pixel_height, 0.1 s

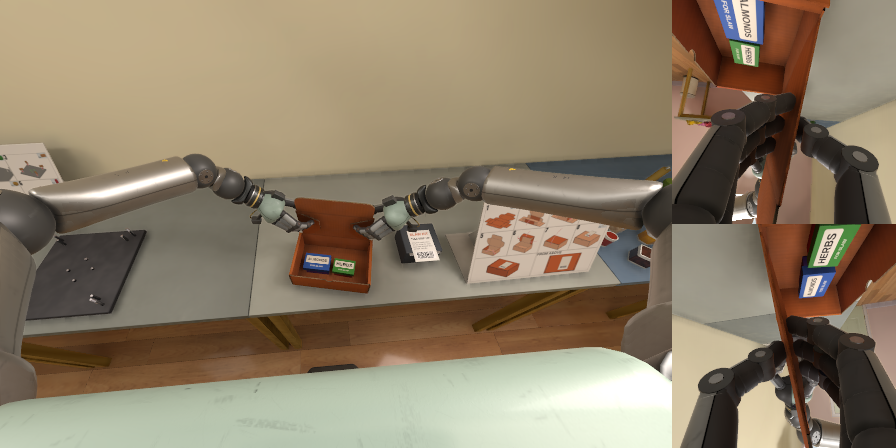R 77 586 414, -77 64 6, -9 -1 -100, 2, tips 0 -5 142, 23 10 146, 0 15 145, -23 20 144. L -90 585 426, 76 64 -3, 2 2 100, 2, tips 0 14 143, 23 1 145, 0 -6 146, -23 -13 144. Base. Head -5 54. Camera 762, 0 81 58, 100 0 0

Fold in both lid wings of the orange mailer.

R356223176498492500498t500517491i500484493m500490497r500495499 L298223176498492500498t500482492i500522485m500507497r500506498 B500500500
